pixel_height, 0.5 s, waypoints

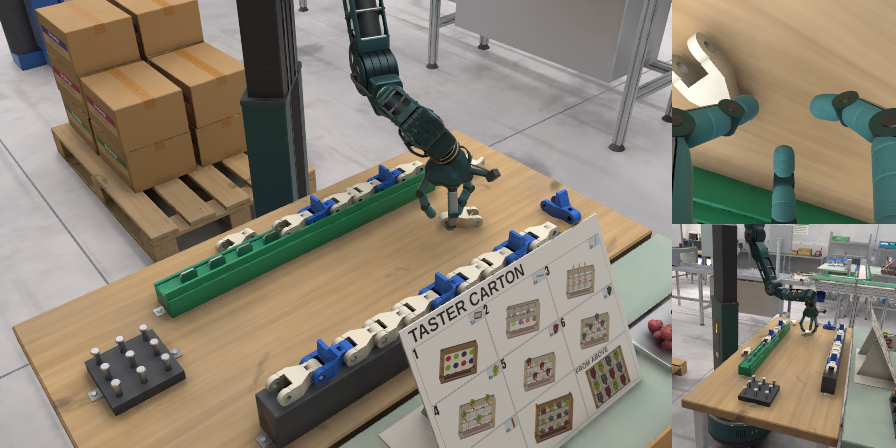R 204 857 1186, 2 100 0, -83 1 -56, 46, tips 0 -31 152, 27 16 152, -27 16 153. Base. Camera 921, -2 59 81, 100 4 0

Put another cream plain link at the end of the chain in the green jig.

R462192082503557497501t500500500i501500500m500500499 B500500500
